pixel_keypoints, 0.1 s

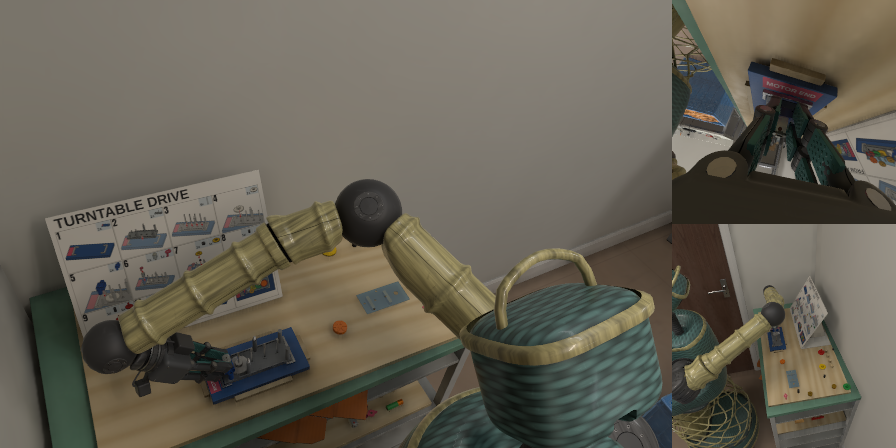R -236 275 1090, 59 32 74, -41 -68 61, 19. Camera 1059, 8 -70 -71

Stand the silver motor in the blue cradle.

R330697503382719505378700501
